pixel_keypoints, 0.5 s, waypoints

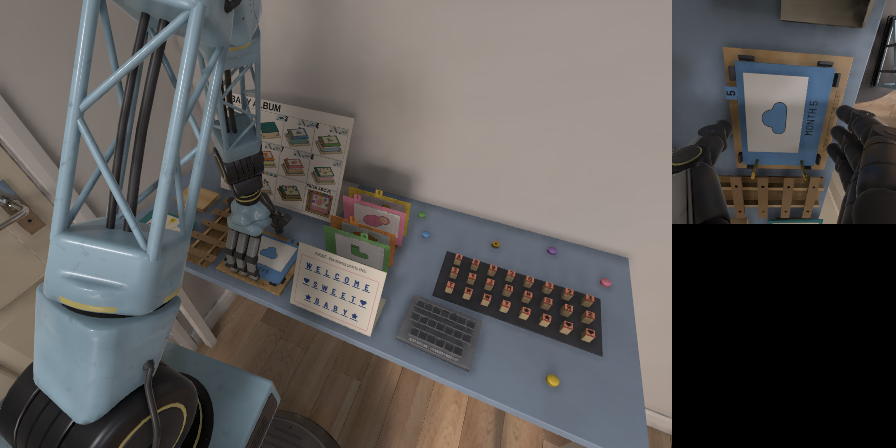R -194 64 907, 2 71 71, -42 65 -63, 135, tips 0 -82 176, 30 77 178, 0 76 178, -30 76 179. Base. Camera 1540, -4 -68 -73

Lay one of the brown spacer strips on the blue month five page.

R413465458440485467405551461t500499500i500503500m500505500r500503500 B500500500
